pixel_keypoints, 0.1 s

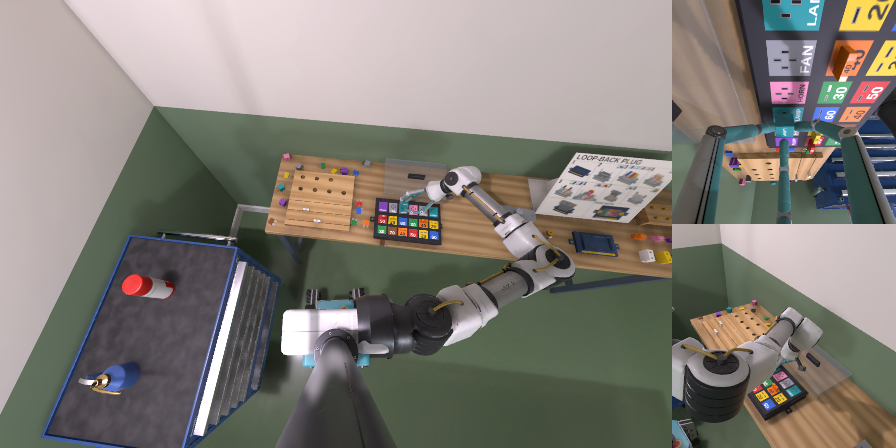R 308 -89 1120, -54 26 80, -51 65 -56, 25, tips 0 -20 199, 18 12 199, -13 8 198. Base. Camera 1083, -1 -36 -93

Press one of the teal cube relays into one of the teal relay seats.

R589455501568466497566473505t500507499i492490498m505497499 B500500500
